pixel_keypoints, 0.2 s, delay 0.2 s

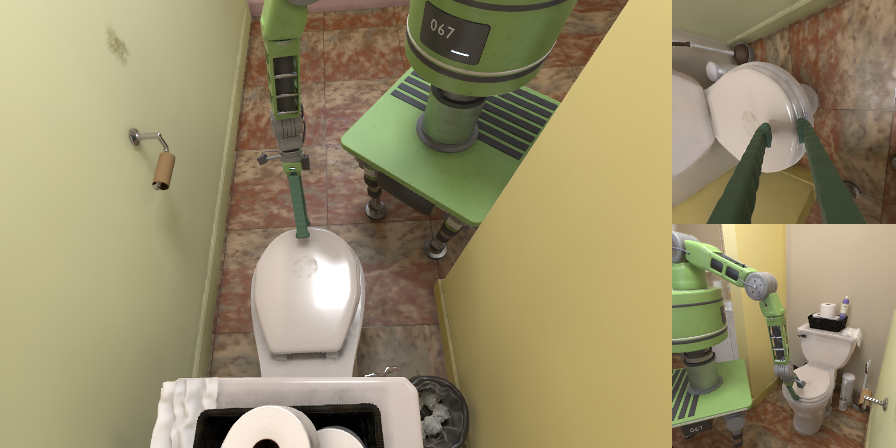R -103 8 1113, 9 87 48, -4 -47 88, 52. Camera 1437, -5 -46 -89

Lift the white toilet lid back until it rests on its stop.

R461453502466515502467498502
